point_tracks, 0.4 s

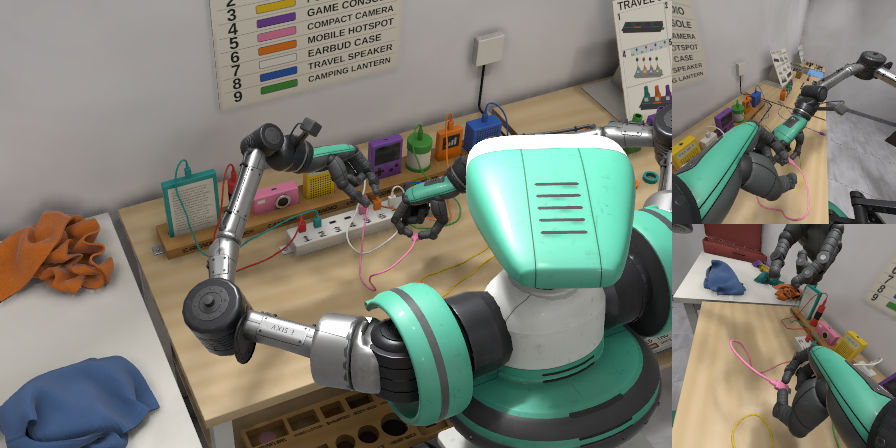R 150 29 1783, -17 91 37, -96 -23 14, 1, tips 18 35 106, 20 58 108, 7 45 63, -10 43 56, -22 42 51. L 59 -54 1666, 63 76 18, -52 58 -63, 11, tips 15 -28 125, 15 -65 125, 6 -43 74, -10 -40 66, -21 -39 60. Base. Camera 1324, 1 -74 -67
0: (426.0, 179.7, 1.738)
1: (418.8, 239.4, 1.781)
2: (407.9, 236.8, 1.784)
3: (0.018, 0.035, 0.106)
4: (0.020, 0.058, 0.108)
5: (0.007, 0.045, 0.063)
6: (-0.010, 0.043, 0.056)
7: (-0.022, 0.042, 0.051)
10: (326.0, 140.9, 1.645)
11: (363.8, 197.7, 1.656)
12: (372.4, 188.0, 1.676)
13: (0.015, -0.028, 0.125)
14: (0.015, -0.065, 0.125)
15: (0.006, -0.043, 0.074)
16: (-0.010, -0.040, 0.066)
17: (-0.021, -0.039, 0.060)
base: (0.000, 0.000, 0.000)

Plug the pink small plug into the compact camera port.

0: (425.1, 175.5, 1.739)
1: (412.0, 237.0, 1.765)
2: (403.1, 233.3, 1.775)
3: (0.019, 0.045, 0.101)
4: (0.020, 0.049, 0.103)
6: (-0.010, 0.042, 0.056)
10: (328.8, 144.8, 1.653)
11: (366.4, 201.3, 1.664)
12: (374.9, 191.5, 1.684)
